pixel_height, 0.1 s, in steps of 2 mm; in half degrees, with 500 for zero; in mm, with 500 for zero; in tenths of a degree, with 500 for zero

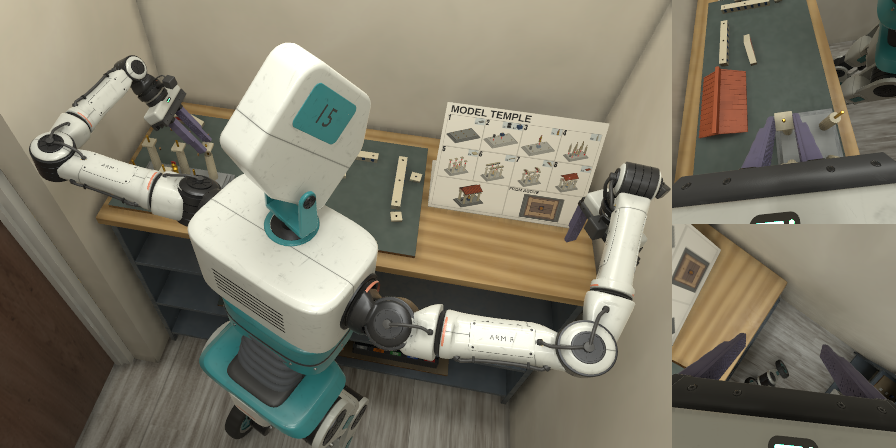R 548 911 606, 9 100 2, 26 0 -97, 128. L -344 1001 1041, 55 83 -10, -19 0 -98, 30. Base. Camera 2030, 1 79 61, 100 -2 0

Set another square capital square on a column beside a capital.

L203144512500500500488 B500500500
